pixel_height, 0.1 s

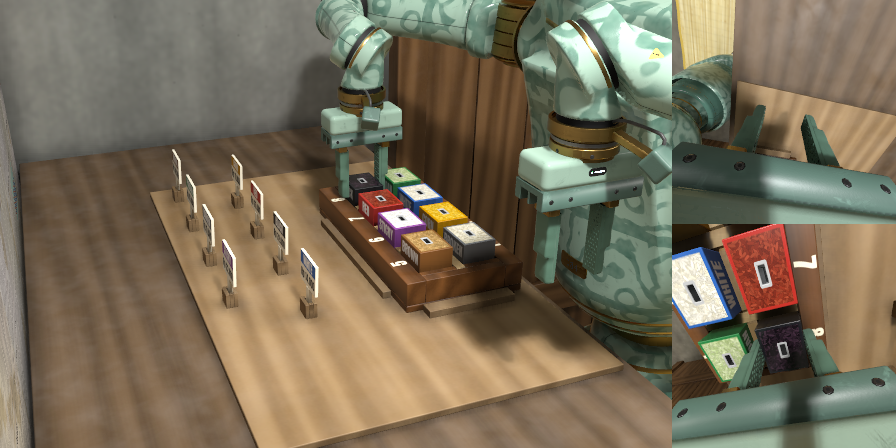R 35 472 1151, 1 100 0, -94 1 -34, 47. L 228 382 720, 0 100 -1, -94 0 -34, 45. Base. Camera 541, 0 42 91, 100 1 0

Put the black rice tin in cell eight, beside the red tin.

R361186067501500499513 L568263159 B500500500
